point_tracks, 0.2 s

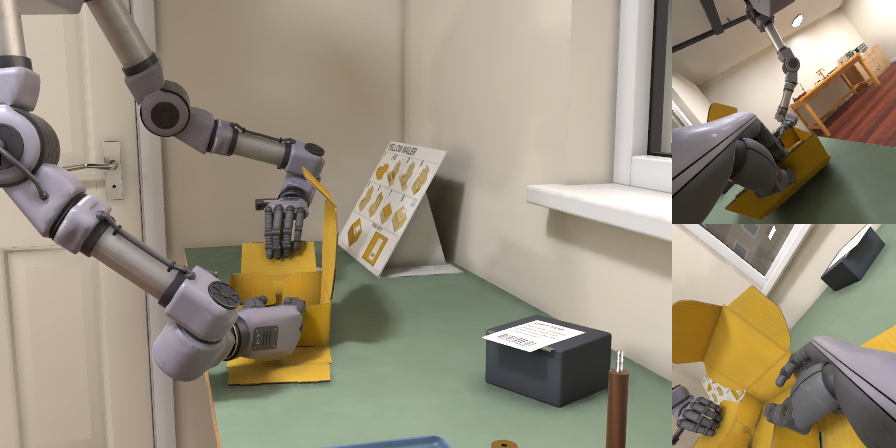R -89 124 1194, -3 -13 99, 99 9 5, 14, tips 20 24 124, 22 62 124, 5 43 73, -11 40 66, -27 37 59. L -118 56 1489, -7 91 -41, 13 41 90, 0, tips 16 -38 124, 21 -51 126, 5 -50 124, -11 -48 121, -29 -50 109. Base. Camera 1180, -1 -99 -16
0: (272.9, 324.8, 1.075)
1: (265.3, 303.4, 1.194)
2: (287.7, 305.4, 1.195)
3: (0.020, 0.024, 0.124)
4: (0.022, 0.062, 0.124)
5: (0.005, 0.043, 0.073)
6: (-0.011, 0.040, 0.066)
7: (-0.027, 0.037, 0.059)
10: (278.7, 195.6, 1.538)
11: (273.7, 254.3, 1.498)
12: (271.6, 250.3, 1.480)
13: (0.016, -0.038, 0.124)
14: (0.021, -0.051, 0.126)
15: (0.005, -0.050, 0.124)
16: (-0.011, -0.048, 0.121)
17: (-0.029, -0.050, 0.109)
base: (0.000, 0.000, 0.000)

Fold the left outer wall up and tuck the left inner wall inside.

0: (272.9, 328.9, 1.076)
1: (259.6, 306.4, 1.194)
2: (292.7, 309.7, 1.196)
3: (0.013, 0.015, 0.124)
4: (0.024, 0.081, 0.126)
5: (0.005, 0.043, 0.074)
6: (-0.011, 0.040, 0.065)
10: (278.8, 195.5, 1.538)
11: (273.7, 254.2, 1.498)
12: (271.6, 250.2, 1.480)
13: (0.016, -0.054, 0.118)
14: (0.020, -0.037, 0.120)
15: (0.005, -0.048, 0.122)
base: (0.000, 0.000, -0.001)
